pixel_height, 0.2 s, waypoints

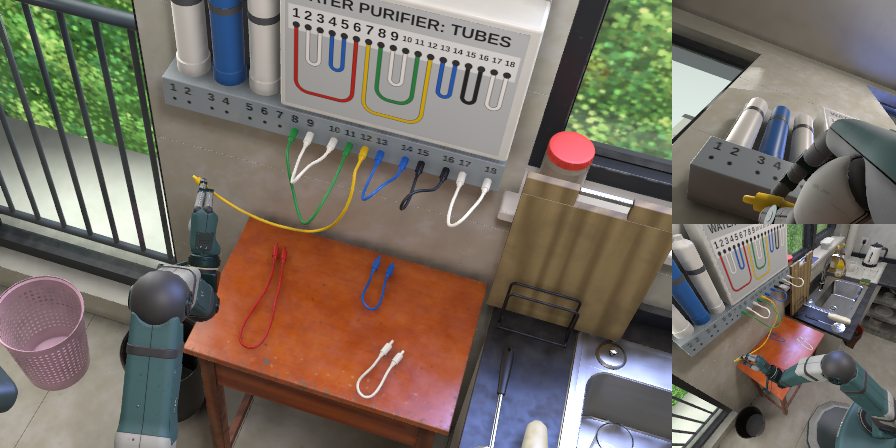R -214 1335 1170, -5 -11 99, 19 -98 -10, 2, tips 15 35 124, 16 58 125, 7 45 63. Base. Camera 1649, 3 78 63, 100 -4 0

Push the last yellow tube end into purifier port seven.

R217166370514540464498t503523490i505478490m500499500 B500500500
